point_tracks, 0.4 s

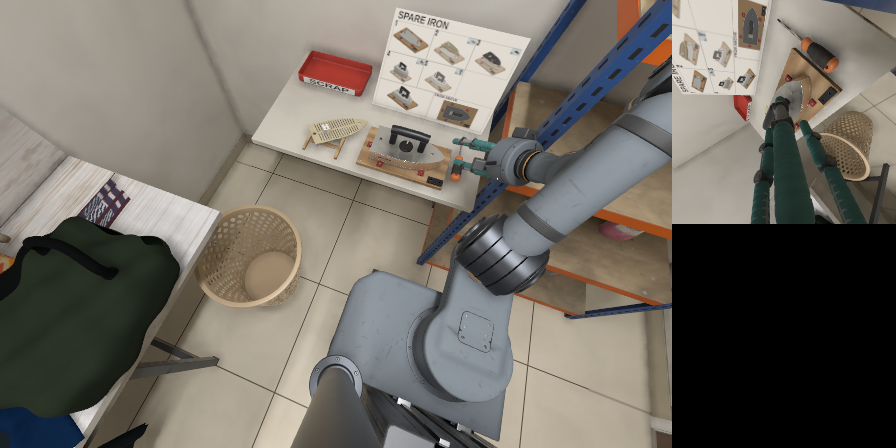R 353 -203 771, -27 -38 88, 67 58 46, 52. Base. Camera 809, 0 -40 -92
0: (496.4, 157.0, 0.665)
1: (456.4, 140.2, 0.755)
2: (468.4, 158.4, 0.788)
base: (0.000, 0.000, 0.000)

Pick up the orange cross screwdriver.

0: (484.9, 177.3, 0.709)
1: (463.5, 145.7, 0.781)
2: (464.4, 167.5, 0.825)
